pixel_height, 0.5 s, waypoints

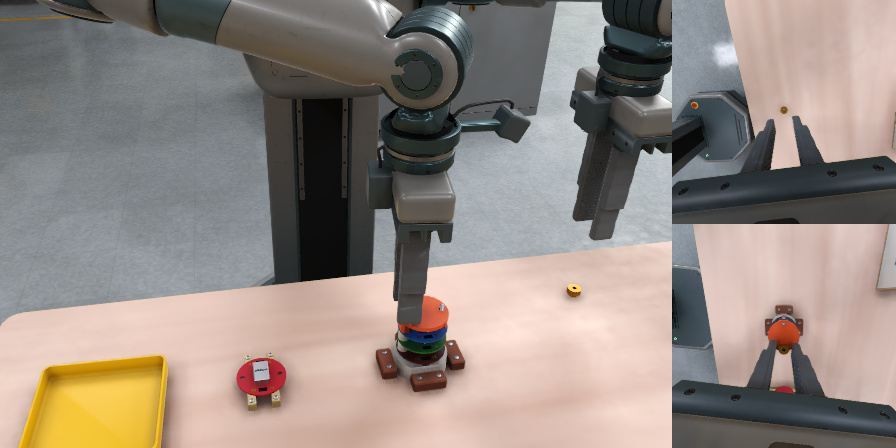R 74 439 521, 0 100 0, 3 0 -100, 26. L 304 418 645, 0 100 0, 18 0 -98, 30. Camera 532, 0 55 84, 100 0 0

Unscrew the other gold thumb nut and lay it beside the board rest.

R406300093500457500474
